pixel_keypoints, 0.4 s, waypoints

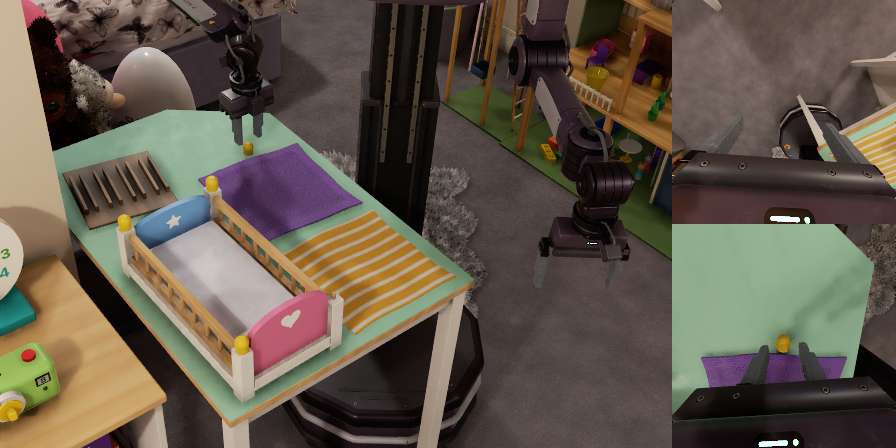R -193 -196 1999, -4 75 66, 77 -40 50, 40. L 398 94 1517, -5 75 66, -100 -4 -3, 110. Base. Camera 1964, 4 -75 -66

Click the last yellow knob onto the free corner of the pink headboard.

R411316510 L752502500 B500500500
